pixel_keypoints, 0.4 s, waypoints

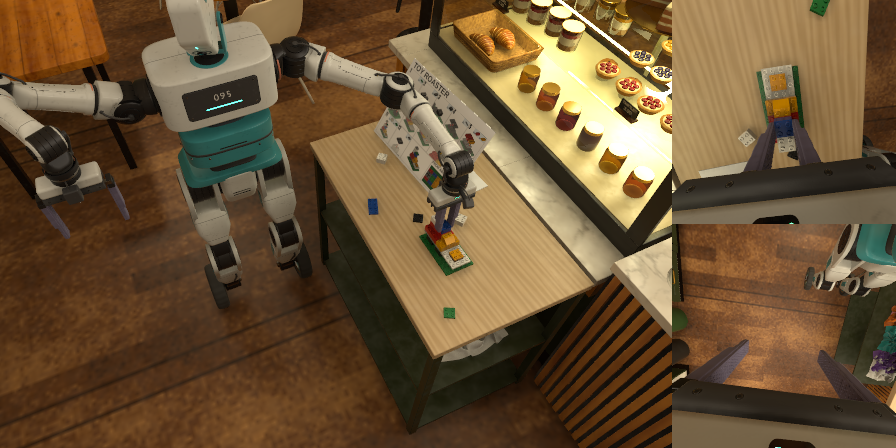R -575 -3 1264, 2 60 80, 92 -32 22, 128. L 323 2 1572, 2 61 80, -91 35 -24, 31. Base. Camera 2146, -2 -60 -80

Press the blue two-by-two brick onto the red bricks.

R240448500 L613466507600507508612500506 B500500500
